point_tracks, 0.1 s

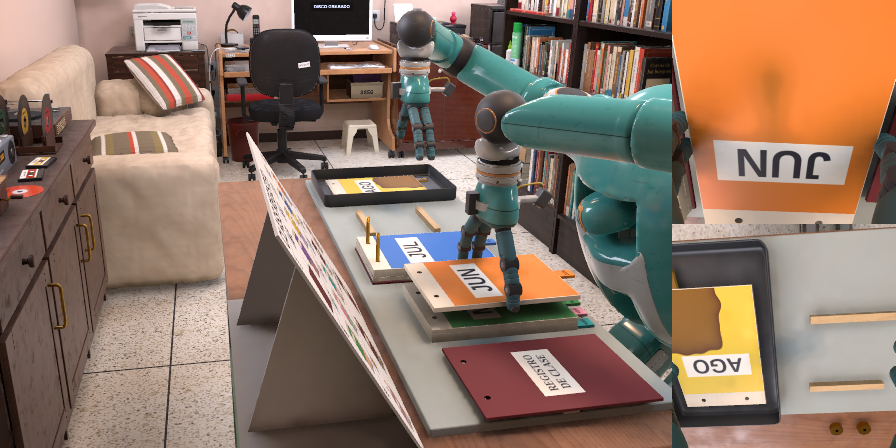R 156 -158 1452, 1 94 35, 18 34 -92, 126, tips 0 -91 135, 12 90 136, -12 91 136. L 222 78 1025, 0 94 35, 19 34 -92, 126, tips 0 82 142, 12 -81 142, -12 -81 142. Base. Camera 488, 0 -94 -34
0: (413.2, 87.0, 1.410)
1: (401.8, 137.7, 1.519)
2: (421.7, 154.9, 1.384)
3: (0.000, -0.091, 0.135)
4: (0.012, 0.090, 0.136)
5: (-0.012, 0.091, 0.136)
10: (495.0, 198.0, 0.983)
11: (509.7, 299.2, 0.958)
12: (470.5, 257.4, 1.092)
13: (0.000, 0.082, 0.142)
14: (0.012, -0.081, 0.142)
15: (-0.012, -0.081, 0.142)
base: (0.000, 0.000, 0.000)

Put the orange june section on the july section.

0: (413.1, 87.0, 1.411)
1: (401.8, 137.7, 1.520)
2: (421.7, 154.9, 1.385)
10: (491.6, 173.9, 1.006)
11: (505.7, 272.1, 0.980)
12: (467.9, 234.5, 1.115)
13: (0.000, 0.076, 0.144)
14: (0.012, -0.076, 0.144)
15: (-0.012, -0.076, 0.144)
